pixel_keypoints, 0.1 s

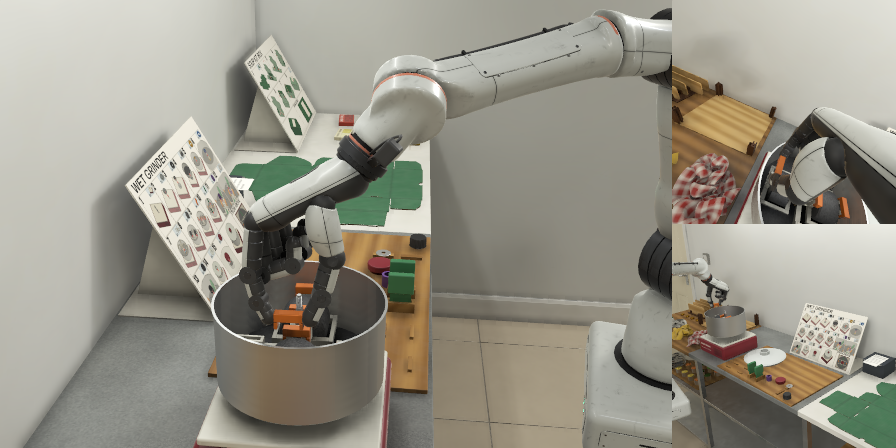R -58 105 952, -3 99 16, -99 -5 12, 17, tips 22 40 176, 22 91 178, 9 64 89, -15 61 79, -31 59 72. Base. Camera 1541, 1 -91 -41

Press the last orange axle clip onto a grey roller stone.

R454523516459666515442664513t501513497i501487496m500500500r500500500l501499501 B500500500
